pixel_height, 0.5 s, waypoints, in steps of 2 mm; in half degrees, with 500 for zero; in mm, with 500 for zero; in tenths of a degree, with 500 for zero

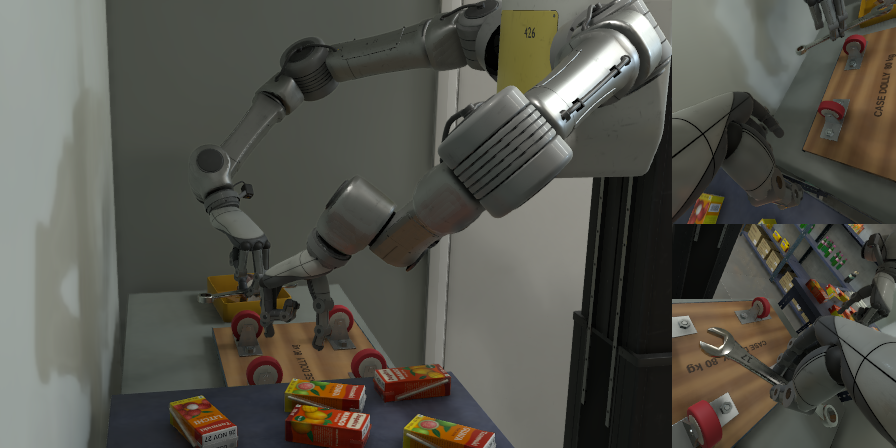R -149 488 1487, -3 100 -8, 67 -4 -74, 12, tips 16 35 134, 25 63 135, 7 63 135, -11 47 60. L -53 463 1196, 0 100 0, 88 0 -47, 45, tips 12 -9 133, 16 -94 134, 7 -47 80, -11 -44 71. Base. Camera 1445, 0 24 97, 100 -2 0

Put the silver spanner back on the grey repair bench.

R229296466500571500489t500528489i499486495m499488494r500500500 L293333491t500499500i500500500m500500499r500500500 B500500500
